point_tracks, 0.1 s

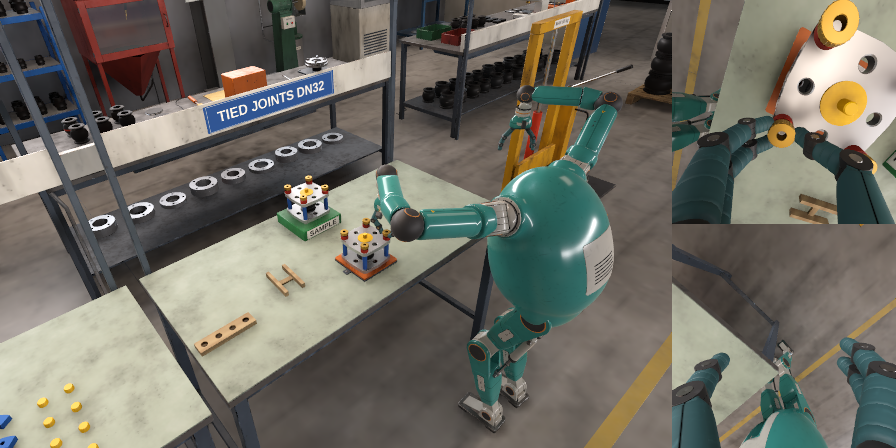R 793 -340 1984, 5 82 57, 100 -3 -6, 121, tips 0 -70 145, 12 68 146, -12 68 147. L 183 27 1645, 6 81 58, -88 -23 42, 19, tips 0 18 144, 12 -19 146, -12 -18 145. Base. Camera 1111, -5 -82 -57
0: (520.2, 119.7, 1.916)
1: (499.0, 146.2, 1.988)
2: (531.6, 145.1, 1.980)
3: (0.000, -0.070, 0.145)
4: (0.012, 0.068, 0.146)
5: (-0.012, 0.068, 0.147)
10: (385.3, 202.8, 1.576)
11: (380.2, 229.2, 1.653)
12: (390.0, 231.8, 1.637)
13: (0.000, 0.018, 0.144)
14: (0.012, -0.019, 0.146)
15: (-0.012, -0.018, 0.145)
base: (0.000, 0.000, 0.000)

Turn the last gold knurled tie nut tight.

0: (520.2, 119.7, 1.916)
1: (499.1, 146.2, 1.988)
2: (531.6, 145.1, 1.980)
3: (0.000, -0.069, 0.145)
4: (0.012, 0.068, 0.147)
10: (385.6, 203.1, 1.575)
11: (383.2, 229.1, 1.653)
12: (387.2, 232.3, 1.636)
13: (0.000, -0.003, 0.134)
14: (0.012, 0.001, 0.139)
15: (-0.012, -0.001, 0.139)
